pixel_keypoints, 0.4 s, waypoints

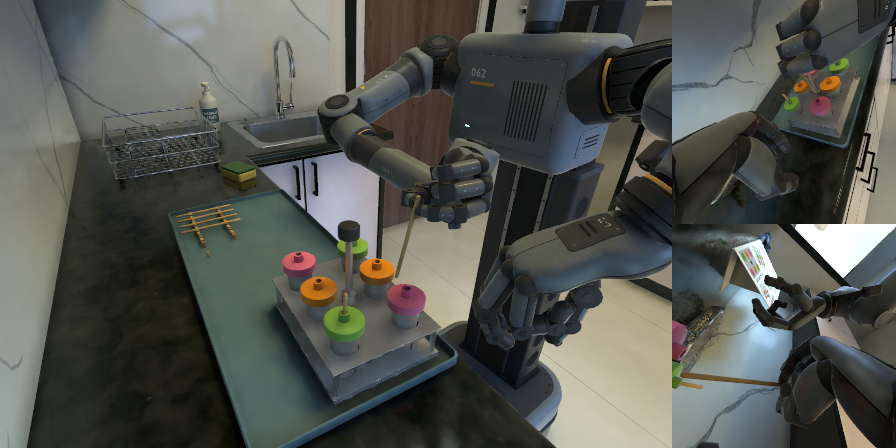R 87 -21 430, -88 22 -42, 45 15 -88, 0, tips 17 38 107, 24 52 109, 6 44 65, -13 42 58. L 186 101 370, 2 88 48, 99 4 -11, 30, tips 16 -23 124, 26 -70 124, 6 -70 124, -13 -40 66. Base. Camera 428, -2 -88 -48

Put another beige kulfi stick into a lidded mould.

R650438511570469517580467516t501502499i500497498m500500501r500500501 L723491498719658498661651499t500501500i500500500m500500500r500500500 B500500500
